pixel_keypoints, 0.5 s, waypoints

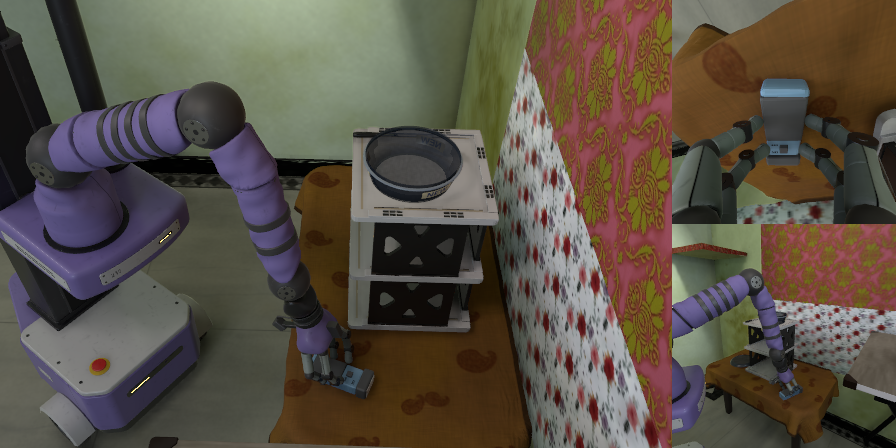R -1 285 1279, 33 75 58, 35 -66 66, 46, tips 18 -30 147, 18 31 147, -18 25 146, -18 -25 147. Camera 1146, 1 -71 -71

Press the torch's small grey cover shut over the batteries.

R478646491492731487505681496t500494500i500506500m500510501r500490500
